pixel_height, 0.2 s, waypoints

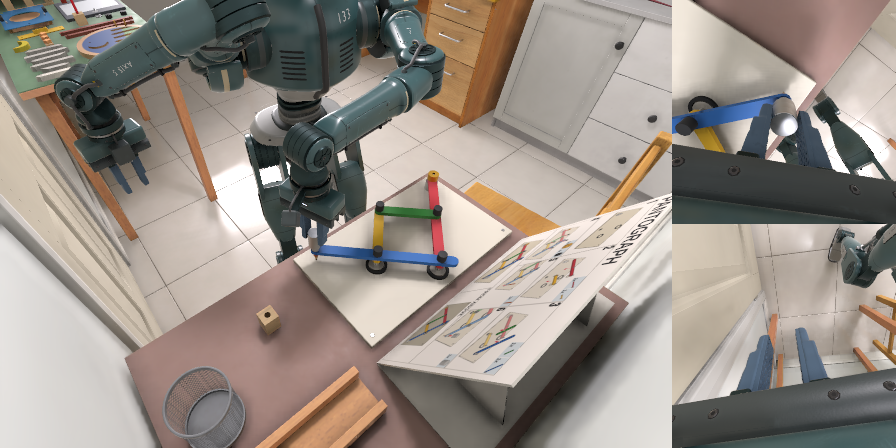R -421 512 573, 0 100 0, 70 0 72, 26. L -45 551 463, 0 100 0, -84 0 54, 26. Base. Camera 634, 0 75 67, 100 0 0

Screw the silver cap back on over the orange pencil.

R134182121 L314234083500500500510 B500500500
